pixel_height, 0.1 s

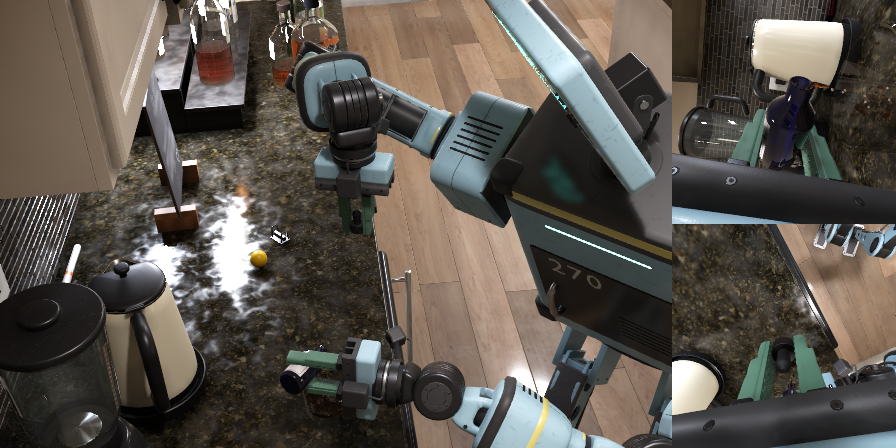R -19 791 1106, -1 100 0, 96 1 -26, 22. L -118 909 916, -97 -3 23, -4 100 -7, 35. Camera 1039, -4 58 81, 100 7 0

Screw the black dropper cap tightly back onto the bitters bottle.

R356223249500500500491 L296369131500500500495
